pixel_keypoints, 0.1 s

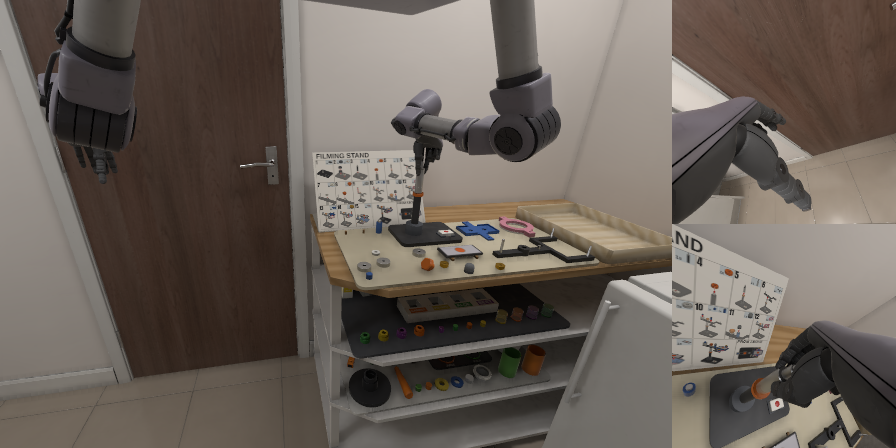R 272 -174 1012, -2 92 39, 49 -33 81, 17, tips 15 30 124, 22 62 125, 5 62 125, -12 43 56, -28 40 51. L -601 -131 818, -1 92 38, 44 35 -83, 96, tips 15 12 123, 26 -105 124, 5 -106 125, -16 -106 122, -40 -102 103. Base. Camera 471, 1 -92 -38

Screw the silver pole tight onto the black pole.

R587361501580419510585418492t503518494i499491497m500492496r500500500l500500500 L258353500267432500275417500 B500500500
